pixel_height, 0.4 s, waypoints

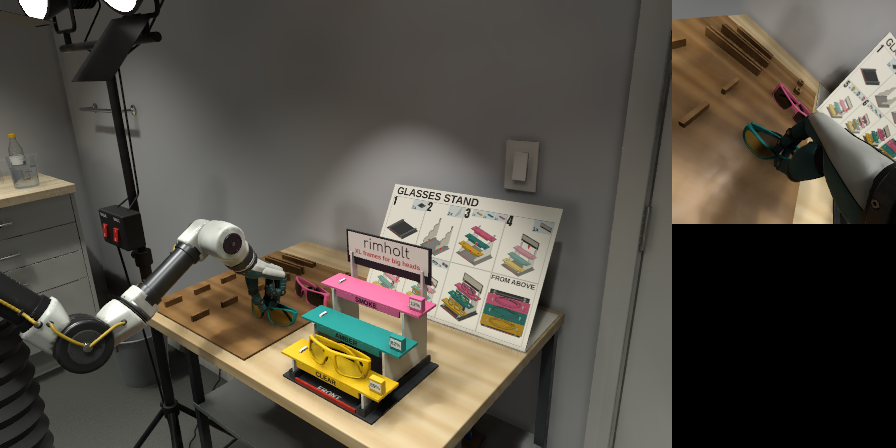R -188 532 1040, 0 100 0, 67 0 75, 2, tips 15 38 124, 24 54 126, 7 56 125, -10 41 63, -21 39 57. Base. Camera 582, -2 31 95, 100 5 0

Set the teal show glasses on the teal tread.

R265302054500501500498t501508498i498495498m499496498r500500496l500501497 B500499500
